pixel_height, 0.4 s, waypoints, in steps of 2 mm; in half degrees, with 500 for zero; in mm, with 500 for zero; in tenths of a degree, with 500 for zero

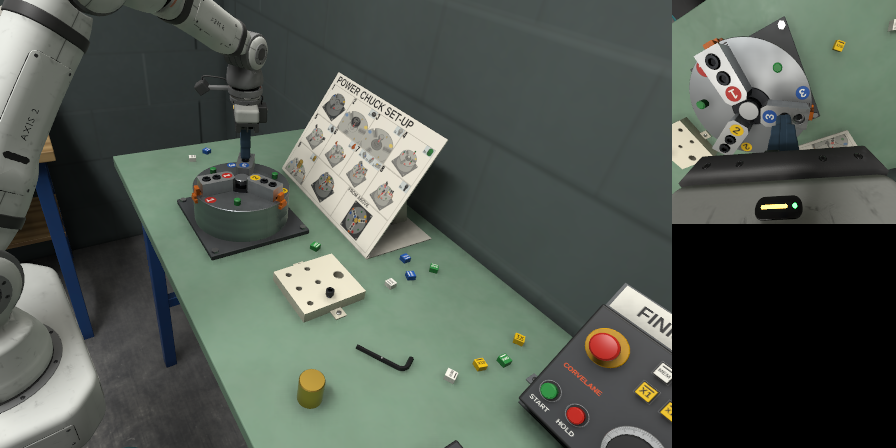R -148 471 910, 0 100 0, -24 0 97, 0. Base. Camera 1474, 7 58 81, 99 -12 0

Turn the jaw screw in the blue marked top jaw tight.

R244155497500428500501 B500500500
